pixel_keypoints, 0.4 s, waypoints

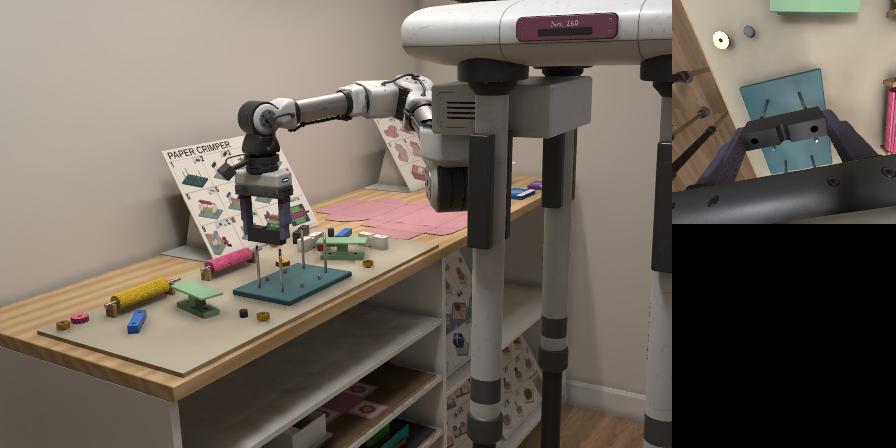R -139 13 1561, 4 97 24, -82 -10 57, 83. Base. Camera 1381, -4 -97 -23

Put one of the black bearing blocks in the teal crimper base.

R427427501449519503414511500 B500500500
